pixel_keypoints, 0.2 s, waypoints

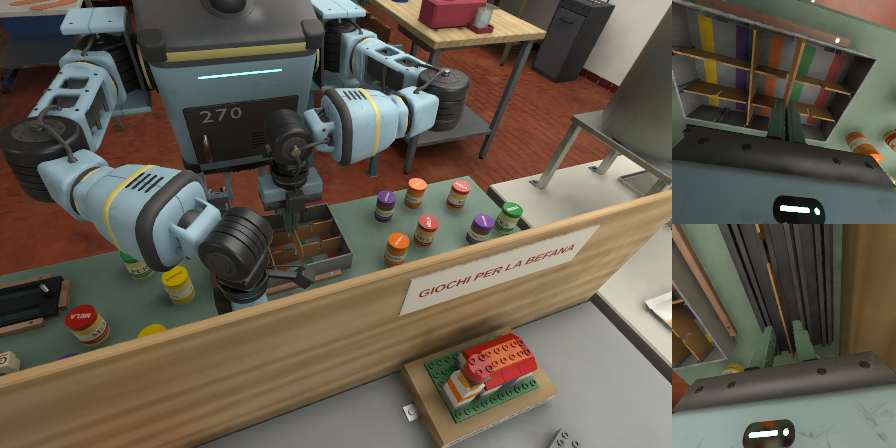R -134 170 598, -6 70 71, 34 68 -64, 25. L -91 2 748, -6 70 72, 93 -21 29, 1. Base. Camera 631, 6 -70 -72

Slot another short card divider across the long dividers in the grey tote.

R410597516417640513422676514 L453446524462508522449513520 B500500500
